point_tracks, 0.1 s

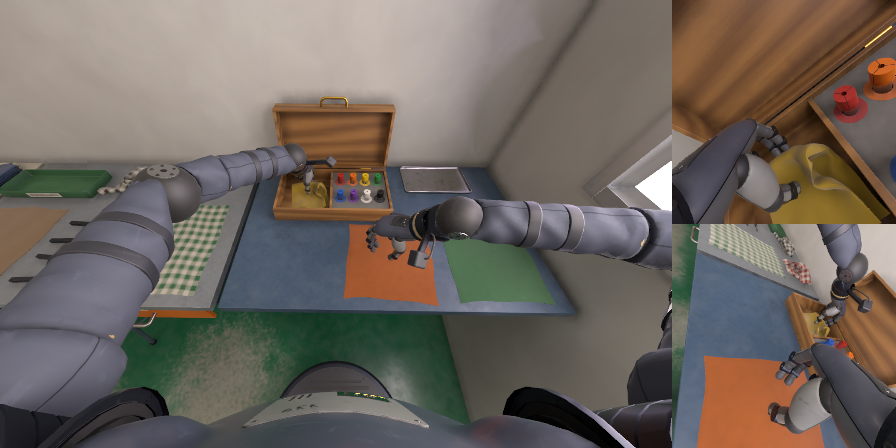R 120 68 571, 0 62 78, -78 -49 39, 32, tips 15 23 124, 24 70 126, 6 70 125, -10 40 66, -21 39 59. L -100 -139 818, 0 62 78, -1 78 -62, 39, tips 15 -20 124, 24 -74 125, 6 -74 125, -10 -41 63, -21 -39 57. Base. Head 0 52. Camera 593, 0 -62 -78
0: (391.3, 220.1, 0.477)
1: (390.9, 255.4, 0.561)
2: (373.4, 244.5, 0.581)
3: (0.015, 0.023, 0.124)
4: (0.024, 0.070, 0.126)
5: (0.006, 0.070, 0.125)
6: (-0.010, 0.040, 0.066)
7: (-0.021, 0.039, 0.059)
10: (304.3, 157.0, 0.724)
11: (307.0, 190.5, 0.800)
12: (308.5, 179.6, 0.837)
13: (0.015, -0.020, 0.124)
14: (0.024, -0.074, 0.125)
15: (0.006, -0.074, 0.125)
16: (-0.010, -0.041, 0.063)
17: (-0.021, -0.039, 0.057)
base: (0.000, 0.000, 0.000)
head: (-0.001, 0.901)

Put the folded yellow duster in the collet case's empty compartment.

4: (0.025, 0.069, 0.126)
10: (304.2, 156.9, 0.724)
11: (307.0, 190.4, 0.801)
12: (308.4, 179.7, 0.836)
13: (0.015, -0.021, 0.124)
14: (0.024, -0.073, 0.125)
16: (-0.010, -0.041, 0.064)
17: (-0.021, -0.039, 0.058)
